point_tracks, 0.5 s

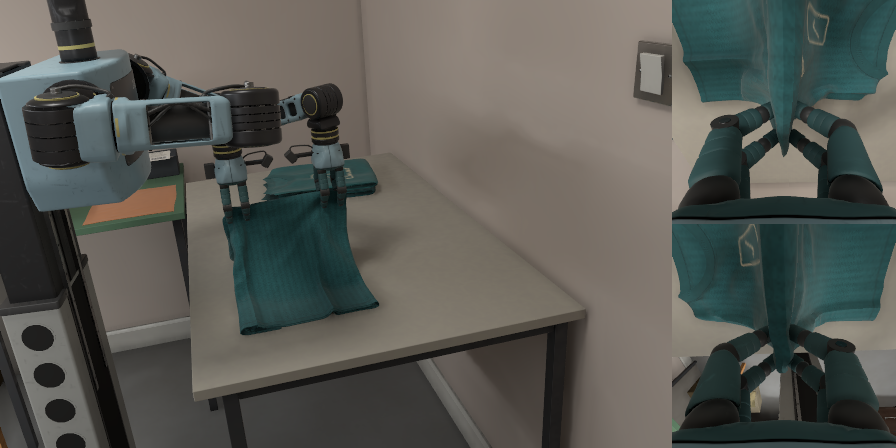R -213 -19 1341, 9 92 38, 20 36 -91, 3, tips 19 -11 129, 19 8 129, -19 8 129, -19 -10 129. L -10 -53 1374, 9 92 38, -20 -36 91, 3, tips 19 10 129, 19 -9 128, -19 -10 129, -19 10 129. Base. Camera 643, -9 -92 -38
0: (228.4, 161.2, 1.296)
1: (236.6, 212.4, 1.352)
2: (237.1, 216.0, 1.331)
3: (0.019, -0.011, 0.129)
4: (0.019, 0.008, 0.129)
5: (-0.019, 0.008, 0.129)
6: (-0.019, -0.010, 0.129)
10: (325.3, 147.0, 1.329)
11: (329.4, 197.6, 1.385)
12: (331.3, 200.9, 1.364)
13: (0.019, 0.010, 0.129)
14: (0.019, -0.009, 0.128)
15: (-0.019, -0.010, 0.129)
16: (-0.019, 0.010, 0.129)
base: (0.000, 0.000, 0.000)

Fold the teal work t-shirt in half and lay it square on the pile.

0: (227.4, 156.1, 1.292)
1: (235.7, 208.0, 1.347)
2: (236.2, 211.1, 1.328)
3: (0.019, 0.015, 0.113)
4: (0.019, -0.029, 0.100)
5: (-0.019, -0.028, 0.100)
6: (-0.019, 0.028, 0.100)
10: (325.3, 142.3, 1.325)
11: (329.3, 193.5, 1.380)
12: (331.0, 196.3, 1.361)
13: (0.019, -0.015, 0.113)
14: (0.019, 0.027, 0.100)
15: (-0.019, 0.027, 0.101)
16: (-0.019, -0.027, 0.100)
